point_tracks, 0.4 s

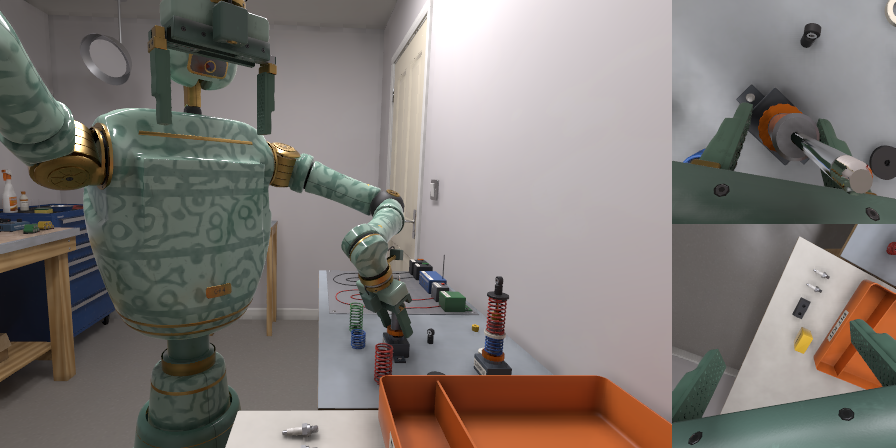R -138 -122 435, -3 99 13, 76 -7 65, 110. L 133 223 813, 36 85 38, 57 11 -81, 54. Base. Camera 1242, 3 -99 -13
0: (216.1, 9.6, 0.420)
1: (158.6, 111.5, 0.393)
2: (266.3, 124.7, 0.478)
10: (378.0, 281.4, 0.768)
11: (408.1, 330.7, 0.783)
12: (384.0, 319.3, 0.843)
base: (0.000, 0.000, 0.000)

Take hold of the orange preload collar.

0: (216.2, 9.7, 0.420)
1: (158.7, 111.5, 0.393)
2: (266.4, 124.6, 0.478)
10: (401.8, 285.4, 0.744)
11: (413.0, 325.3, 0.812)
12: (378.8, 324.1, 0.815)
